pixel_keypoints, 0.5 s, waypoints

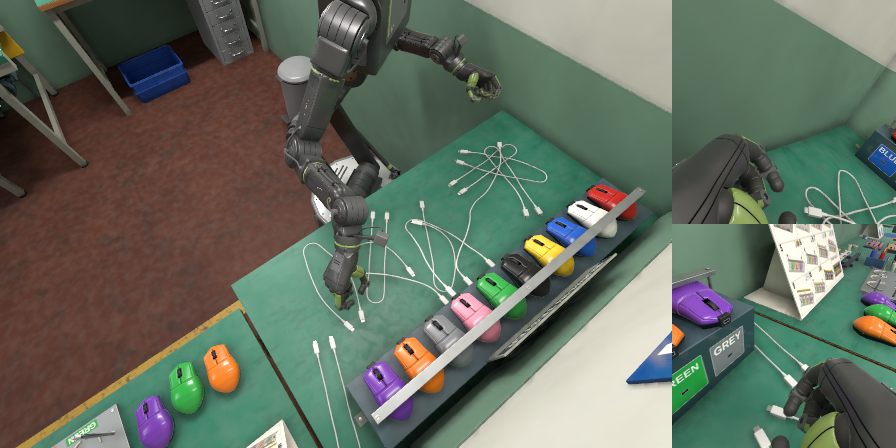R 52 182 789, 42 69 59, -67 67 -32, 10, tips 17 29 106, 18 64 107, 6 43 74, -10 40 66, -22 39 60. L 485 -393 1055, 17 99 -1, -98 17 -3, 10, tips 17 -29 106, 17 -65 108, 6 -43 74, -10 -40 66, -21 -39 59. Base. Camera 855, -5 -48 -87

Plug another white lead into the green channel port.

R486594539510630535505639538t500501500i500500500m500500500r500500500l500500500 L641263500643319500653315500t500501500i500500500m500500500r500500500l501500499 B500500500
